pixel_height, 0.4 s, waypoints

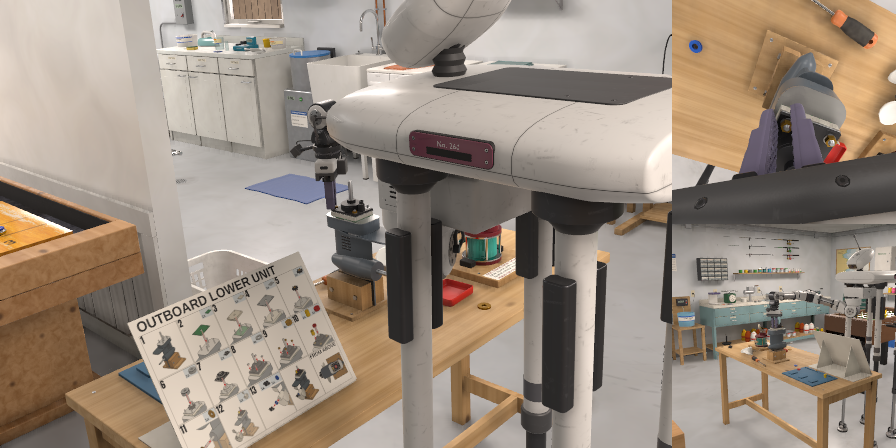R -54 580 1809, 0 100 0, 18 0 98, 14. Base. Camera 858, -2 33 94, 100 7 0

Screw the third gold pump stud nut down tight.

R332202279500453500486 B500500500
